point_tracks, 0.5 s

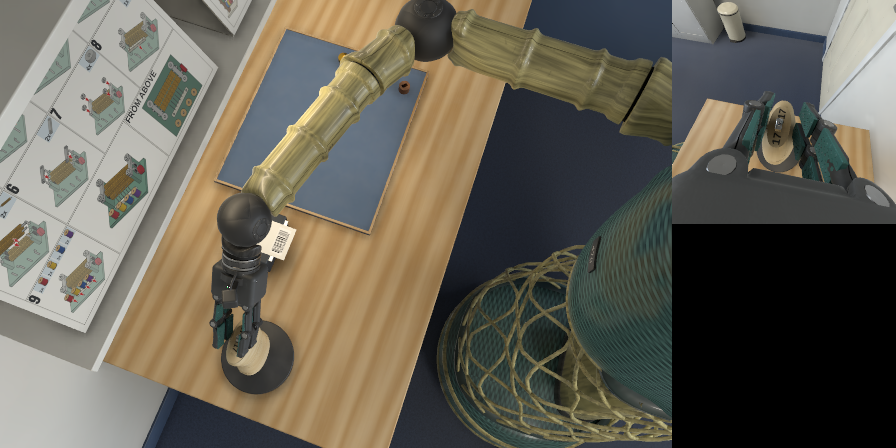R -177 200 1074, -13 90 43, -92 -27 28, 35. Base. Camera 1369, 0 -32 -95
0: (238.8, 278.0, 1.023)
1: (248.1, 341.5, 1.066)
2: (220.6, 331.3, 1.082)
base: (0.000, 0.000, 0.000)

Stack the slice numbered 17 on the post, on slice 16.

0: (238.9, 278.3, 1.026)
1: (251.9, 343.0, 1.067)
2: (217.1, 330.0, 1.087)
